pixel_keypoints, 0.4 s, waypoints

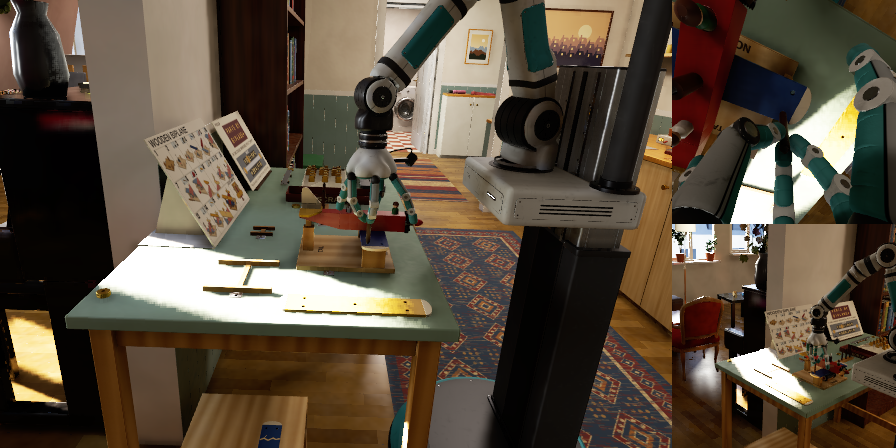R 73 -19 1002, -2 95 32, -50 26 -83, 6, tips 0 -11 146, 90 -29 145, 7 9 147, -7 8 146, -90 -29 144. Base. Camera 455, 4 -94 -34

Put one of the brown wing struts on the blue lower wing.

R535406501534486498531489504t500506496i500500500m496495497r504495497l500500500 B500500500
